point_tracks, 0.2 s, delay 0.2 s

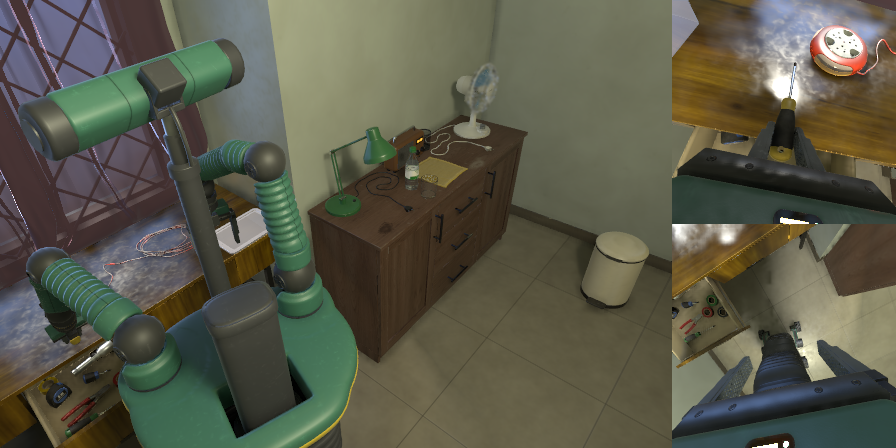R -362 66 1400, 7 80 59, 86 -35 38, 110. L -908 385 1570, -33 48 81, 69 -46 55, 32. Base. Camera 2002, -6 -80 -59
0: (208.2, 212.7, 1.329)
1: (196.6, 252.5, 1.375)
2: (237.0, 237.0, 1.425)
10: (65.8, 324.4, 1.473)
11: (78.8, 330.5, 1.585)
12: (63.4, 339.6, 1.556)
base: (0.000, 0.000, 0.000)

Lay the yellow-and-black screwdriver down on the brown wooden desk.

0: (208.3, 212.6, 1.330)
1: (196.7, 252.5, 1.376)
2: (237.2, 237.0, 1.425)
10: (63.1, 327.4, 1.519)
11: (69.7, 333.6, 1.623)
12: (63.9, 337.0, 1.612)
